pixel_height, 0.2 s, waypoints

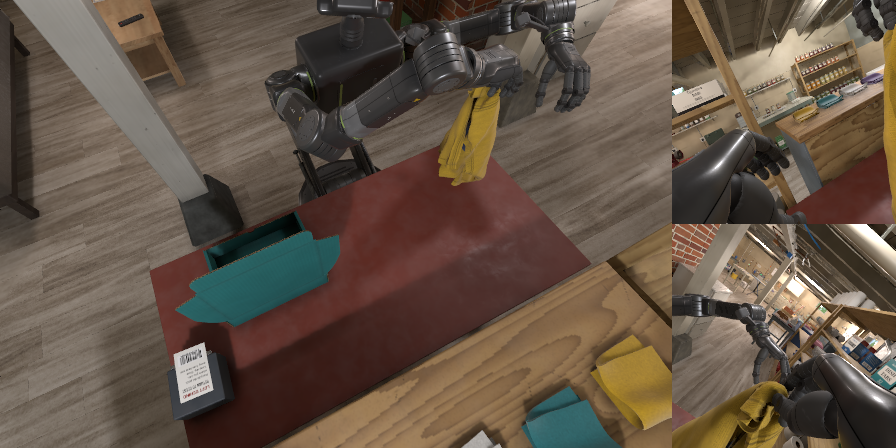R 292 490 577, 36 91 21, 79 -42 45, 0, tips 24 57 119, 20 72 125, 6 42 123, -12 55 122, -27 57 110. L 496 611 657, -16 82 -56, -24 51 82, 51, tips 15 -14 124, 21 -80 125, 4 -79 125, -12 -81 122, -27 -83 109. Base. Camera 932, -4 88 48, 100 5 0

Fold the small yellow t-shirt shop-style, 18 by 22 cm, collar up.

R489090433500504500500t496518488i500484496m499495497r500500500l500500500 L553103317508497496500t500500500i500501500m500500500r500500500l500500500 B500500500
